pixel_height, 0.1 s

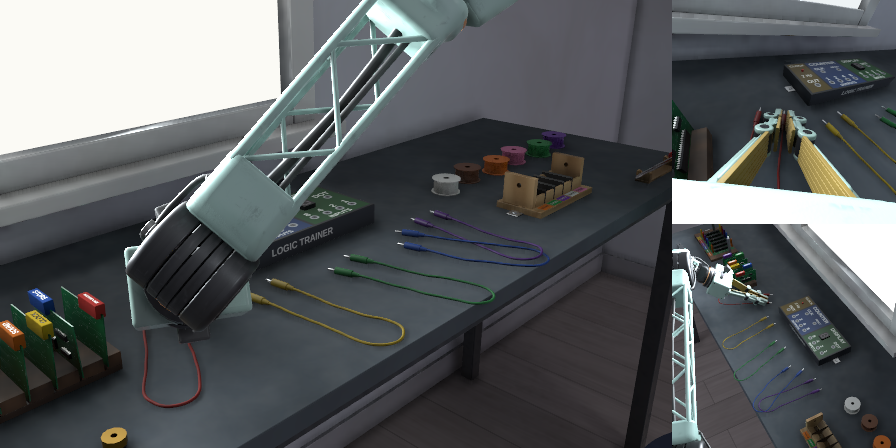R -207 440 832, -24 53 81, 96 0 29, 9. Camera 466, 0 37 93, 100 1 0

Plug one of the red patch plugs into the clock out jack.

R180295032499500500491
